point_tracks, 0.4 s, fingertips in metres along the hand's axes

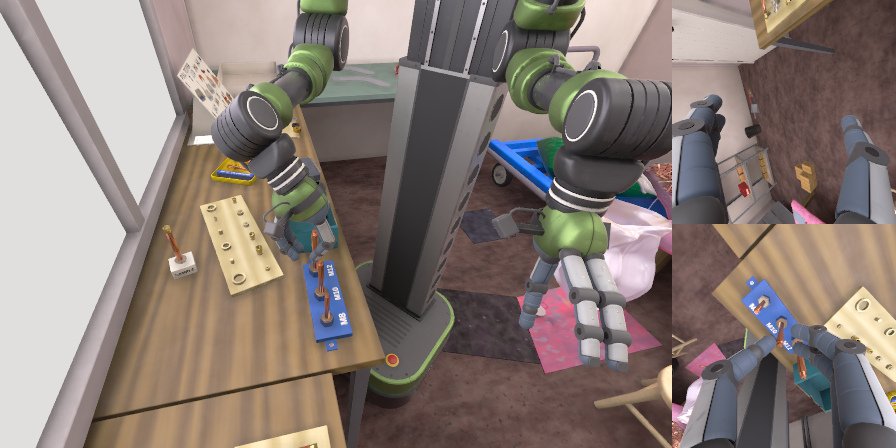R -55 50 565, 1 75 66, -94 -22 26, 17, tips 0 -18 145, 12 16 146, -12 17 146. L 257 124 364, -14 99 -7, 12 8 99, 126, tips 0 75 145, 12 -74 147, -12 -74 147. Base. Camera 601, 1 -76 -65
0: (298.7, 197.2, 0.486)
1: (313.7, 253.4, 0.561)
2: (294.8, 248.3, 0.570)
3 thumb: (0.000, -0.018, 0.145)
4 index: (0.012, 0.016, 0.146)
5 middle: (-0.012, 0.017, 0.146)
10: (566.5, 227.9, 0.372)
11: (526.5, 317.1, 0.437)
12: (601.8, 350.3, 0.292)
13 thumb: (0.000, 0.075, 0.145)
14 index: (0.012, -0.074, 0.147)
15 middle: (-0.012, -0.074, 0.147)
base: (0.000, 0.000, 0.000)

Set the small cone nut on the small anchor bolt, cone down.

0: (256.9, 186.1, 0.535)
1: (273.3, 236.6, 0.616)
2: (254.0, 237.7, 0.611)
3 thumb: (0.000, -0.019, 0.145)
4 index: (0.012, 0.015, 0.146)
5 middle: (-0.012, 0.017, 0.147)
10: (566.2, 228.1, 0.372)
11: (526.3, 317.2, 0.436)
12: (601.4, 350.6, 0.292)
